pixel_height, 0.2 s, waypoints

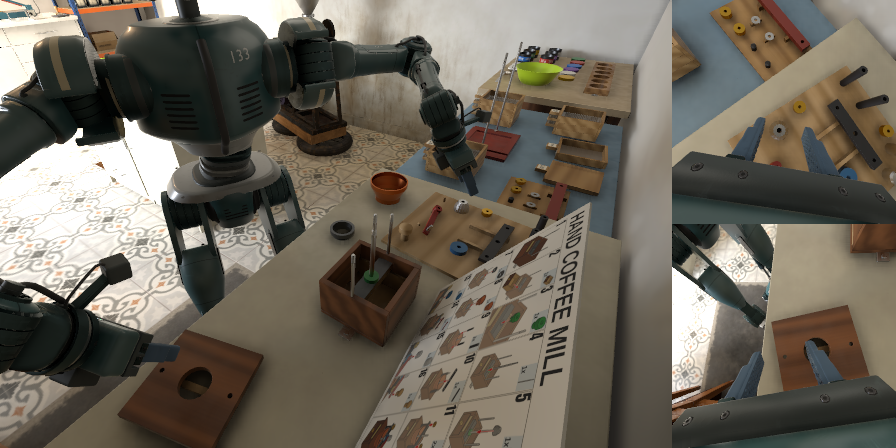R -266 419 265, 16 87 48, 95 0 -32, 59. L 306 424 692, 49 87 4, 7 1 -100, 52. Base. Camera 512, -1 62 79, 100 2 0

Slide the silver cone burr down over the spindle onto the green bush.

R148345093500501500500 L466183084500500500500 B500500500
